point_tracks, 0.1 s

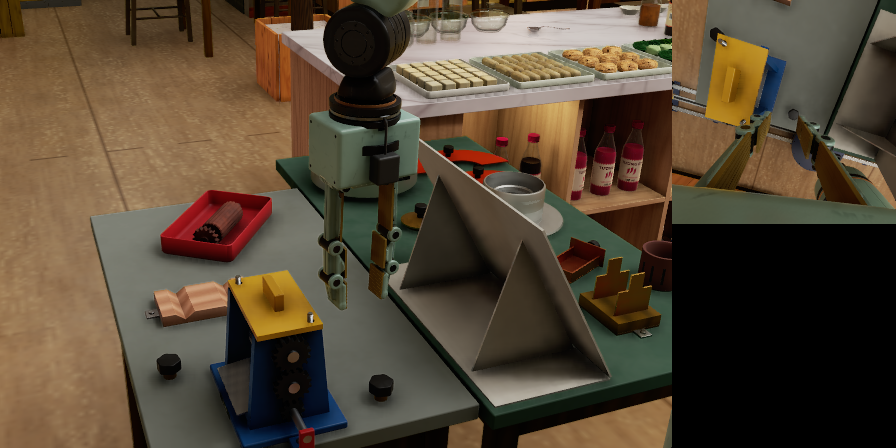R 31 81 1140, -2 90 43, 87 -19 45, 52. Base. Camera 756, 1 -90 -43
0: (360.4, 202.4, 1.089)
1: (334.4, 288.7, 1.124)
2: (379.7, 276.7, 1.157)
base: (0.000, 0.000, 0.000)

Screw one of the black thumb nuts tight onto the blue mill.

0: (378.8, 232.5, 1.109)
1: (355.8, 318.3, 1.140)
2: (395.8, 302.2, 1.180)
